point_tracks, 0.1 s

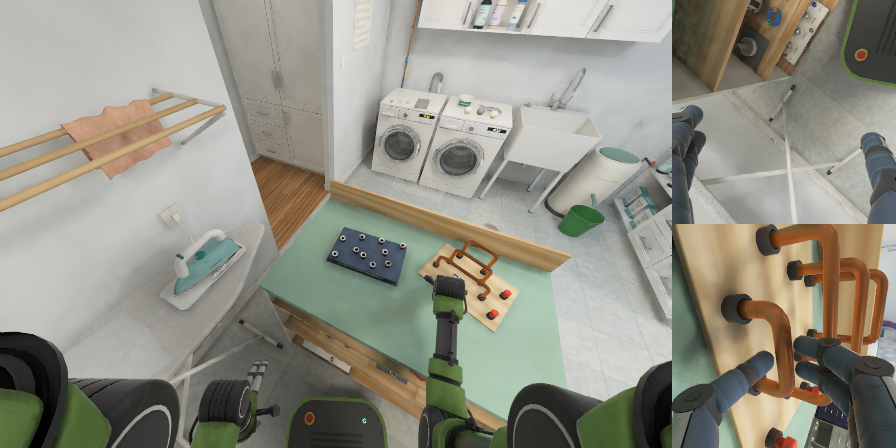R 451 233 858, 65 -8 76, 38 -83 -41, 16, tips 0 -17 145, 12 16 146, -12 16 146. L -219 484 640, -1 28 96, 2 96 -28, 126, tips 0 75 145, 12 -74 147, -12 -74 147. Base. Camera 1711, 0 -68 -73
0: (443.8, 293.7, 0.768)
1: (449.9, 287.1, 0.866)
2: (455.5, 280.3, 0.851)
3: (0.000, -0.017, 0.145)
4: (0.012, 0.016, 0.146)
5: (-0.012, 0.016, 0.146)
10: (241.9, 415.1, 0.525)
11: (256.1, 423.5, 0.619)
12: (260.2, 363.4, 0.660)
13: (0.000, 0.075, 0.145)
14: (0.012, -0.074, 0.147)
15: (-0.012, -0.074, 0.147)
base: (0.000, 0.000, 0.000)

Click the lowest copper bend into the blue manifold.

0: (443.8, 293.5, 0.768)
1: (451.1, 285.5, 0.863)
2: (454.2, 281.8, 0.855)
3: (0.000, -0.012, 0.145)
4: (0.012, 0.011, 0.146)
5: (-0.012, 0.011, 0.146)
10: (241.8, 415.3, 0.525)
11: (256.1, 423.5, 0.619)
12: (260.1, 363.5, 0.660)
